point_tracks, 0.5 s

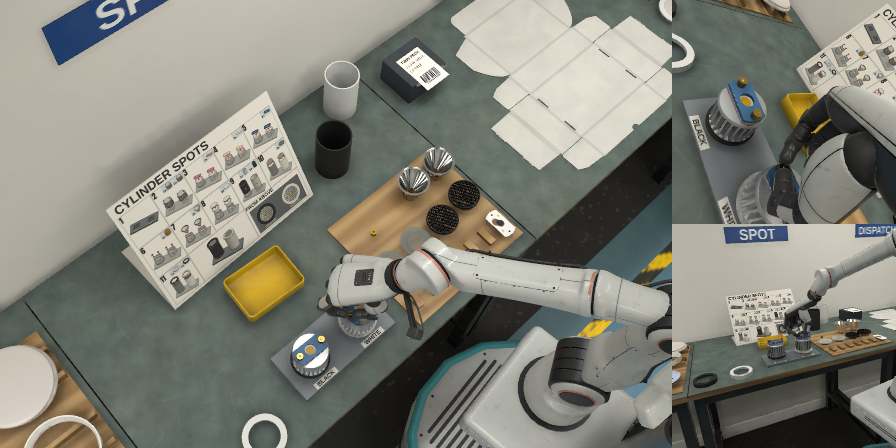R 29 189 1564, -5 45 89, -99 -16 3, 0, tips 23 52 154, 27 80 156, 9 63 90, -14 60 80, -31 59 72. Base. Camera 1566, 4 -45 -89
0: (352.8, 292.3, 1.457)
1: (353.6, 314.3, 1.564)
2: (344.1, 312.7, 1.564)
3: (0.023, 0.052, 0.154)
4: (0.027, 0.080, 0.156)
5: (0.009, 0.063, 0.090)
6: (-0.014, 0.060, 0.080)
7: (-0.031, 0.059, 0.072)
base: (0.000, 0.000, 0.000)

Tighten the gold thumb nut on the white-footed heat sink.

0: (353.4, 293.5, 1.457)
1: (353.7, 316.7, 1.562)
2: (345.6, 311.7, 1.566)
3: (0.026, 0.065, 0.148)
4: (0.029, 0.067, 0.149)
6: (-0.015, 0.060, 0.080)
7: (-0.030, 0.059, 0.072)
